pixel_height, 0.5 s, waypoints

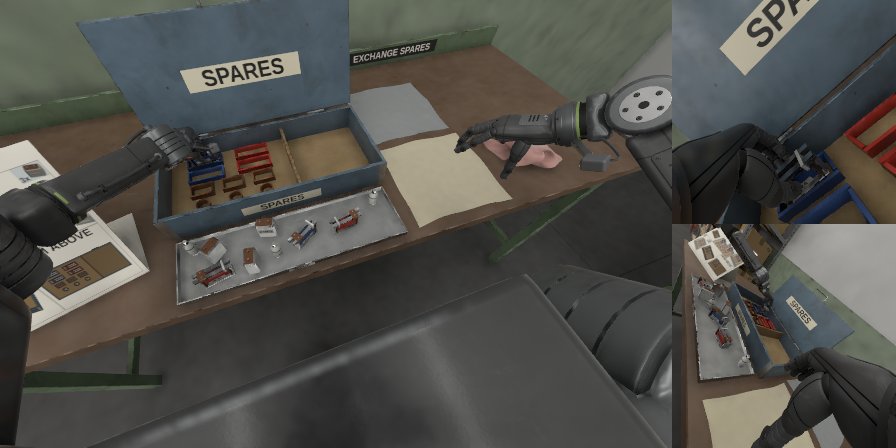R 283 352 362, -18 98 11, -82 -21 53, 81, tips 13 -10 103, 18 89 104, 3 90 105, -11 90 102, -24 88 86. L -368 478 521, -10 96 27, 35 29 -89, 21, tips 13 -22 105, 19 -55 106, 5 -56 105, -9 -36 47, -18 -35 43. Base. Head -20 58. Camera 544, 0 85 53, 100 0 0

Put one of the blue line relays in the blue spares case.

R481160192 L199154059500500500485t502481494i499510497m500507497r500501500l500500500 B500500500
